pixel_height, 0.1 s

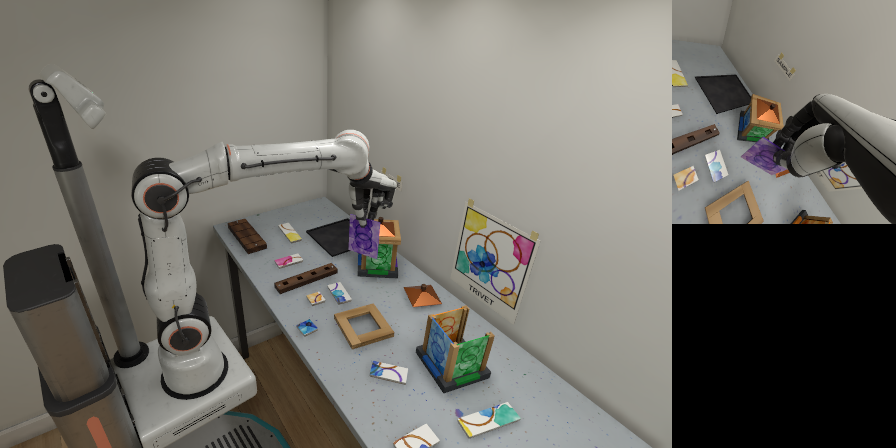R 93 584 1024, 3 100 2, 50 -4 86, 0, tips 21 56 176, 34 76 178, 10 75 178, -14 61 80, -31 59 72. Base. Camera 903, 1 51 86, 100 -2 0

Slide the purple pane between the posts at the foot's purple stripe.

R381225317500512499501t502515495i498492497m499492496r500500500l501500500
